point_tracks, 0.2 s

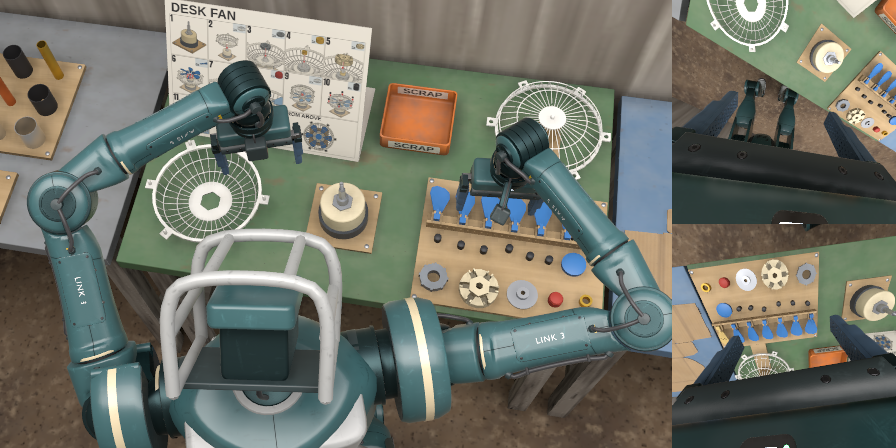R 271 -32 1435, -1 41 91, -100 -7 2, 110. L -123 -104 1396, 4 43 90, 99 -15 3, 110. Base. Camera 1574, -4 -43 -90
0: (509.2, 170.9, 1.325)
1: (533.7, 206.7, 1.434)
2: (456.7, 201.6, 1.436)
10: (251.1, 120.3, 1.288)
11: (299.5, 153.8, 1.398)
12: (221.1, 165.6, 1.394)
base: (0.000, 0.000, 0.000)

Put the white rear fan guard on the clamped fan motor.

0: (513.2, 180.3, 1.343)
1: (535.3, 216.9, 1.451)
2: (459.5, 208.6, 1.453)
10: (251.2, 120.3, 1.287)
11: (299.5, 153.8, 1.398)
12: (221.1, 165.6, 1.394)
